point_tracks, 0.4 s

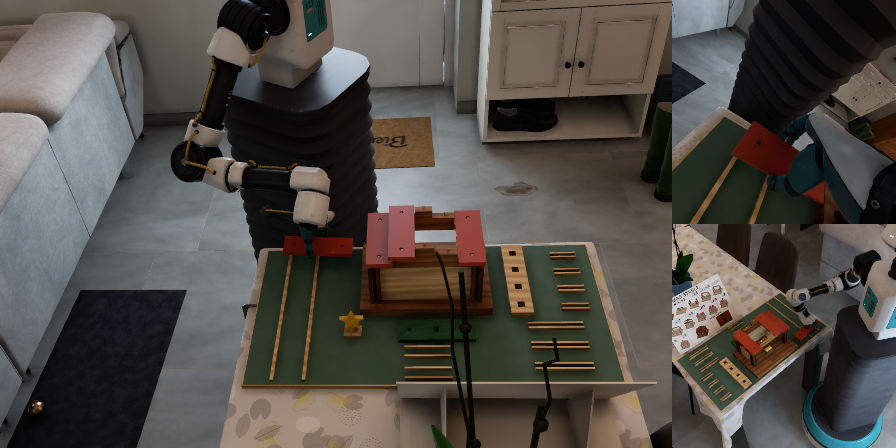R -61 47 1744, 1 75 66, 7 -66 75, 53, tips 15 11 124, 24 79 125, 7 80 125, -10 42 56, -22 41 51. Base. Camera 1254, -9 -75 -66
0: (308.8, 204.9, 1.665)
1: (308.9, 252.4, 1.717)
2: (311.6, 232.3, 1.772)
3: (0.015, 0.011, 0.124)
4: (0.024, 0.079, 0.125)
5: (0.007, 0.080, 0.125)
6: (-0.010, 0.042, 0.056)
7: (-0.022, 0.041, 0.051)
base: (0.000, 0.000, 0.000)

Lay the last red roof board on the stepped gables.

0: (308.5, 174.3, 1.599)
1: (308.5, 222.4, 1.657)
2: (312.1, 206.5, 1.700)
3: (0.016, 0.030, 0.122)
4: (0.023, 0.069, 0.124)
5: (0.006, 0.072, 0.123)
6: (-0.010, 0.042, 0.057)
7: (-0.021, 0.041, 0.052)
